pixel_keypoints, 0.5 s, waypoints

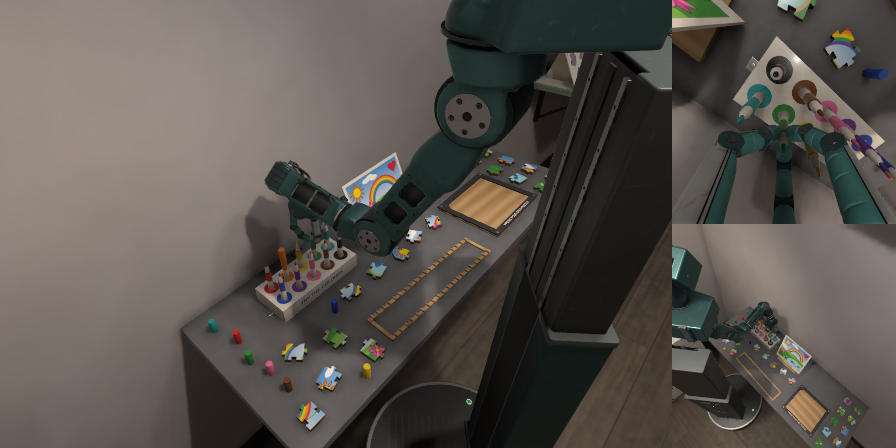R -66 36 1147, 7 77 64, -56 56 -61, 8, tips 0 -13 152, 10 6 152, -10 6 152. Base. Camera 873, -7 -77 -64

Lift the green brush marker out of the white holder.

R469452484476504483472510487t500505498i494496496m506496496 B500500500
